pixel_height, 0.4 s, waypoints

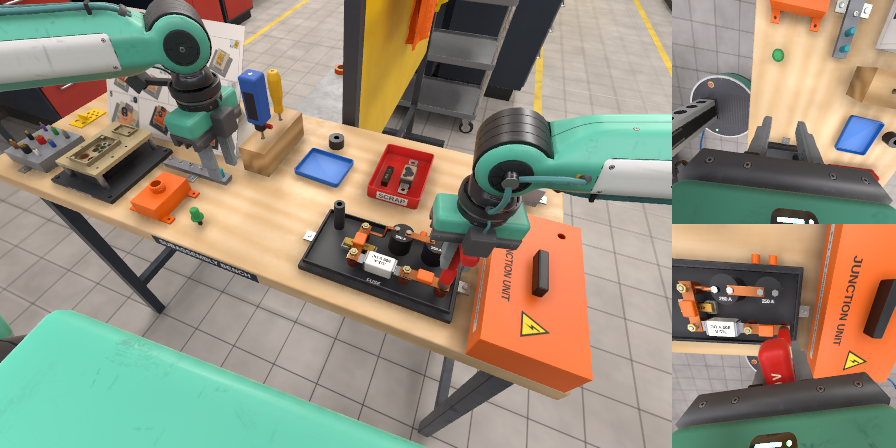R 185 424 277, 1 100 1, 99 -1 -16, 21. L -197 373 441, 0 100 -1, 39 0 92, 34. Base. Camera 543, 0 77 64, 100 0 0

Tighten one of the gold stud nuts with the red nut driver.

R454259119500607500479 L222165170 B500500500
